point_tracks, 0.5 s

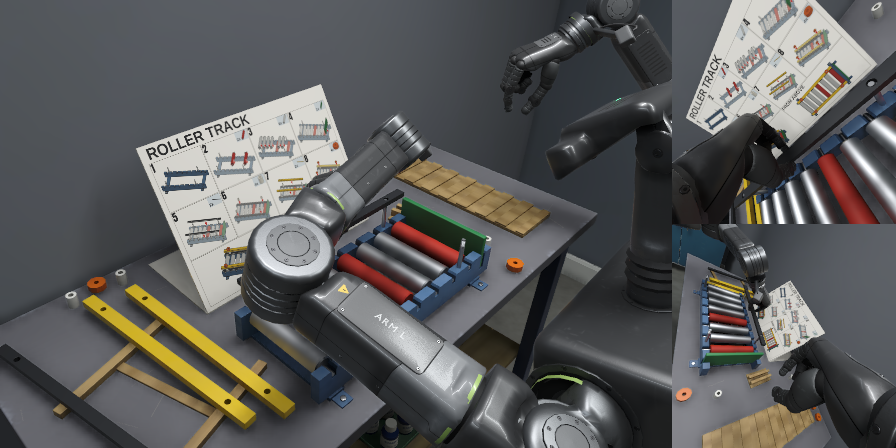R 336 -218 1059, -20 82 54, -97 -11 -20, 9, tips 15 30 124, 16 64 126, 6 43 74, -10 40 66, -21 39 60. L -11 10 993, -20 90 39, 71 41 -57, 5, tips 16 -32 124, 16 -59 126, 6 -45 63, -10 -43 56, -22 -42 51. Base. Camera 693, 2 -83 -56
0: (542.6, 40.6, 0.994)
1: (524.1, 106.1, 1.061)
2: (510.0, 103.8, 1.056)
3: (0.015, 0.030, 0.124)
4: (0.016, 0.064, 0.126)
5: (0.006, 0.043, 0.074)
6: (-0.010, 0.040, 0.066)
7: (-0.021, 0.039, 0.060)
10: (342.9, 163.6, 0.946)
11: (333.9, 231.7, 0.985)
12: (323.6, 225.6, 1.000)
13: (0.016, -0.032, 0.124)
14: (0.016, -0.059, 0.126)
15: (0.006, -0.045, 0.063)
16: (-0.010, -0.043, 0.056)
17: (-0.022, -0.042, 0.051)
base: (0.000, 0.000, 0.000)

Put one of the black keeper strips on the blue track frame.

0: (542.5, 40.7, 0.994)
1: (524.2, 106.2, 1.062)
2: (509.8, 103.9, 1.056)
7: (-0.021, 0.039, 0.059)
10: (341.6, 184.9, 0.968)
11: (332.3, 249.9, 1.010)
12: (324.3, 245.0, 1.021)
13: (0.017, -0.047, 0.119)
14: (0.019, -0.044, 0.120)
17: (-0.021, -0.041, 0.052)
